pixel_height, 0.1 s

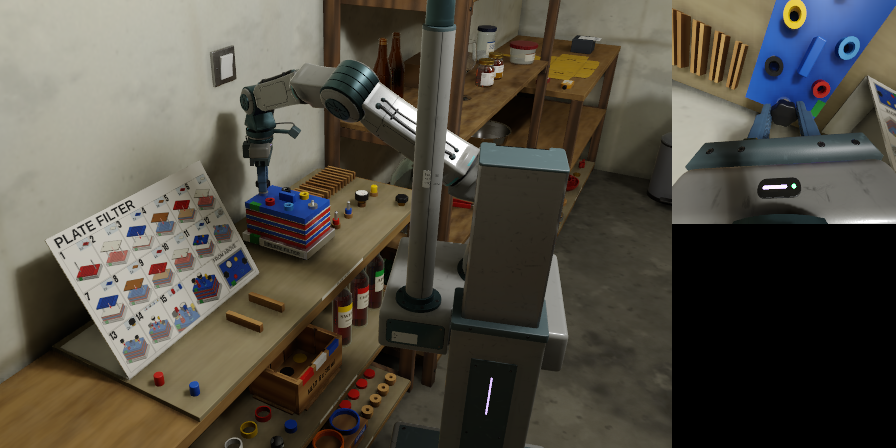R -188 675 1450, 0 100 0, 1 0 -100, 35. Base. Camera 833, 0 48 88, 100 0 0

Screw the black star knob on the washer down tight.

R262182161501499500465 B500500500
